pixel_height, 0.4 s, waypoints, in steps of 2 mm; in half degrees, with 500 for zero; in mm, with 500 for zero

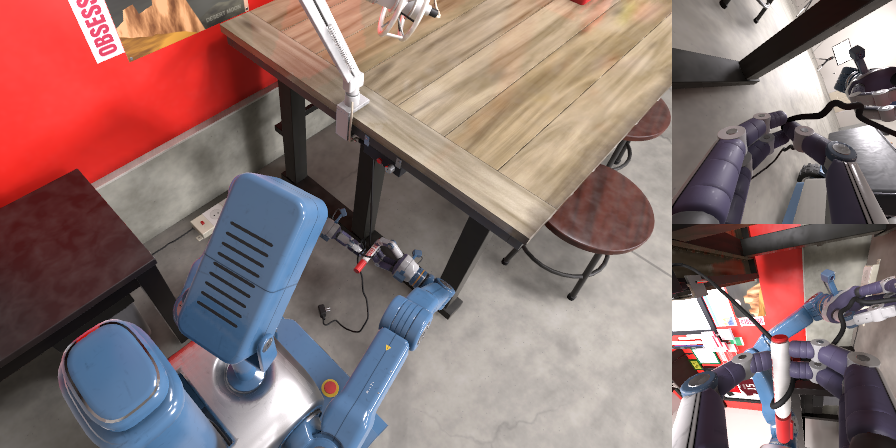R 151 1097 715, -78 -17 60, -17 98 6, 11, tips 0 -17 131, 12 11 130, -12 10 130. L 118 1236 783, 82 32 -48, -2 -82 -58, 0, tips 0 8 145, 12 -5 147, -12 0 146. Camera 1491, 3 81 58, 100 -3 0

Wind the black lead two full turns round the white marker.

R373243197499499500489t500524483i500482489m500483490 L357247129501501502501t500463471i500531479m500528480
